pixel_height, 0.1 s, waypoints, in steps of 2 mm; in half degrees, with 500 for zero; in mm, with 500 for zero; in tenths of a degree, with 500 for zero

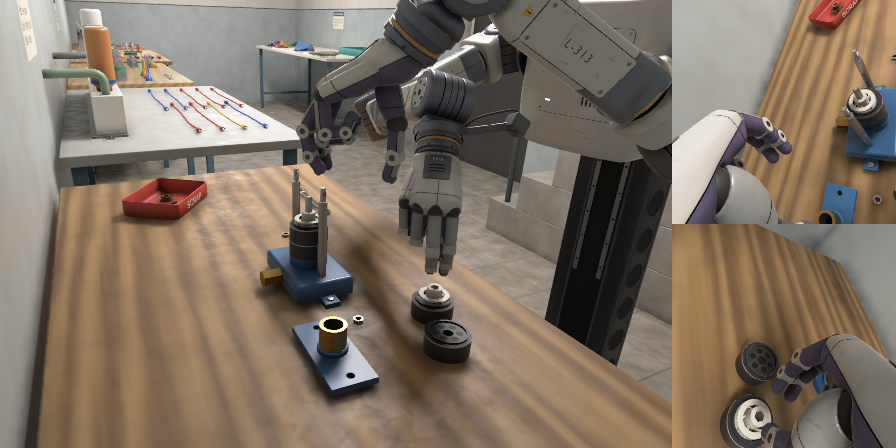R 144 290 593, 0 100 -2, -21 -2 -98, 27, tips 15 26 124, 23 68 125, 6 68 125, -10 40 66, -21 39 59. L 25 148 532, 0 100 0, 91 0 -41, 64, tips 15 -7 124, 24 -86 126, 6 -86 125, -10 -40 66, -21 -39 59. Base. Camera 1136, 1 38 92, 100 -3 0

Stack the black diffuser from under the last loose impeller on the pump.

R435277409501502500499t500500500i500500500m500500500r500500500l500500500 L354165494500500500501t501500500i500500500m500500500r500500500l501500500 B500500500
